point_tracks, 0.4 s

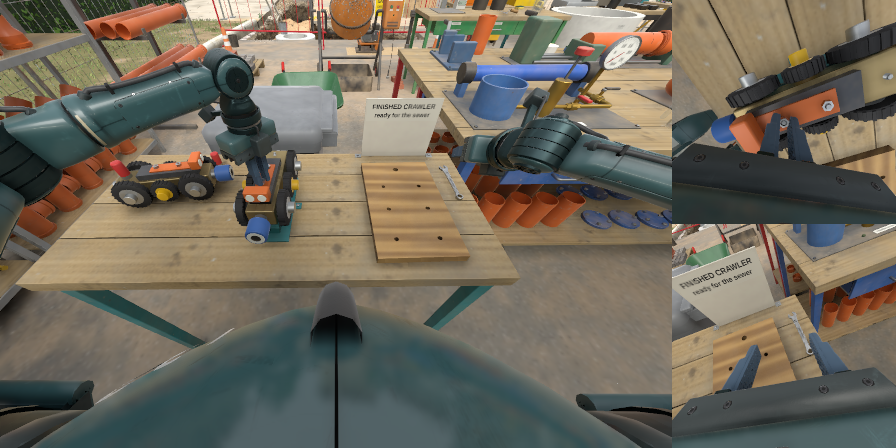R 318 -160 515, 14 -24 96, 99 13 -11, 68. L -174 -108 522, 0 64 77, 57 -63 53, 12. Base. Head 0 50. Camera 1296, 0 -64 -77
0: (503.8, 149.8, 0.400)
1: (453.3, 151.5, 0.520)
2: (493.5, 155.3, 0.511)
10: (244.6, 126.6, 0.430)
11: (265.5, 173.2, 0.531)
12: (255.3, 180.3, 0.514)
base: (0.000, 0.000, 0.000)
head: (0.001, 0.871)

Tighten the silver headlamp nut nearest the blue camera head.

0: (503.9, 149.8, 0.400)
1: (453.3, 151.6, 0.520)
2: (493.6, 155.3, 0.510)
10: (244.5, 126.7, 0.430)
11: (264.7, 176.9, 0.522)
12: (256.1, 177.0, 0.521)
